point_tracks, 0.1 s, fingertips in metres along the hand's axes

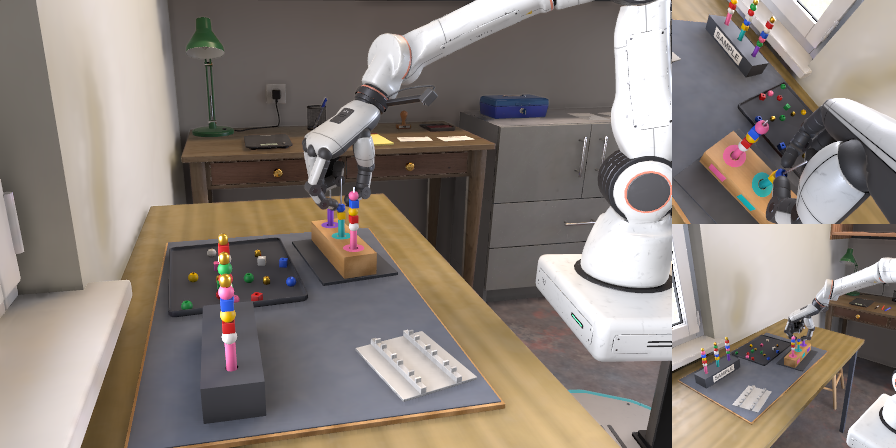R 8 -29 1047, 0 94 33, -84 18 -51, 5, tips 24 48 155, 25 85 157, 9 63 93, -14 60 83, -31 58 75. Base. Camera 427, 0 -94 -33
0: (339.5, 142.4, 1.007)
1: (344.8, 206.1, 1.053)
2: (333.5, 208.3, 1.040)
3 thumb: (0.024, 0.048, 0.155)
4 index: (0.025, 0.085, 0.157)
5 middle: (0.009, 0.063, 0.093)
6 ring: (-0.014, 0.060, 0.083)
7 little: (-0.031, 0.058, 0.075)
base: (0.000, 0.000, 0.000)

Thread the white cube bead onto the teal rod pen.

0: (339.7, 132.7, 1.001)
1: (345.6, 197.1, 1.048)
2: (332.9, 199.4, 1.034)
3 thumb: (0.024, 0.046, 0.155)
4 index: (0.025, 0.087, 0.156)
5 middle: (0.009, 0.063, 0.101)
6 ring: (-0.014, 0.058, 0.089)
7 little: (-0.030, 0.057, 0.077)
